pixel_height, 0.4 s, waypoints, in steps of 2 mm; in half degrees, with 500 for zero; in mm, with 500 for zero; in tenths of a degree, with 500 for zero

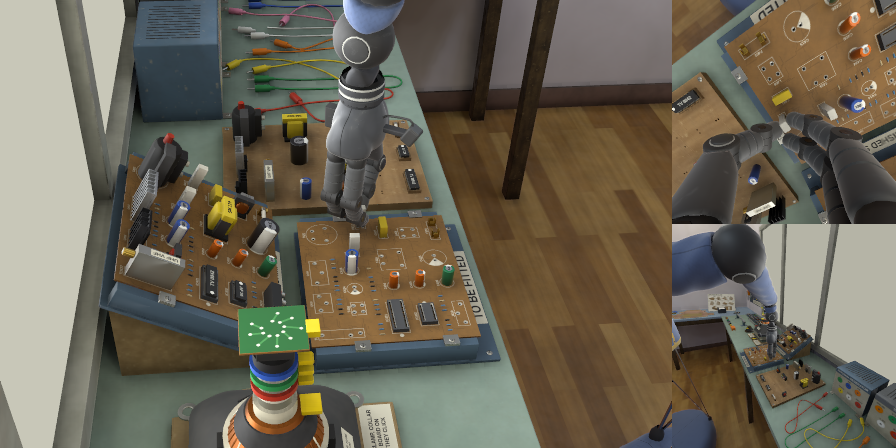R 48 759 964, 1 100 0, -47 0 -88, 1, tips 0 -13 176, 15 12 179, -15 9 177. Base. Camera 1591, 2 64 77, 100 -3 0

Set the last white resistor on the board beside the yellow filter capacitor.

R355205416500500500502t500499500i500502500m500502500 B500500500
